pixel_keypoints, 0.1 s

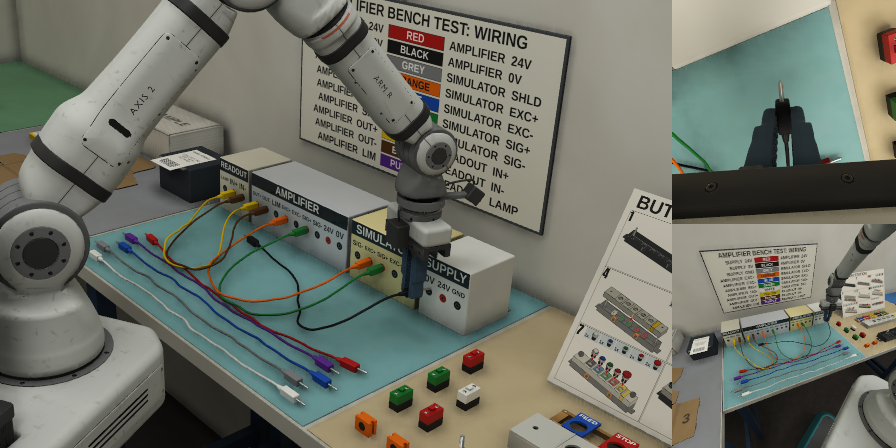R 115 95 1336, -5 91 41, 44 39 -81, 11. Base. Camera 700, 4 -92 -40

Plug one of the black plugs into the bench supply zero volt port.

R575486520565588515573597522
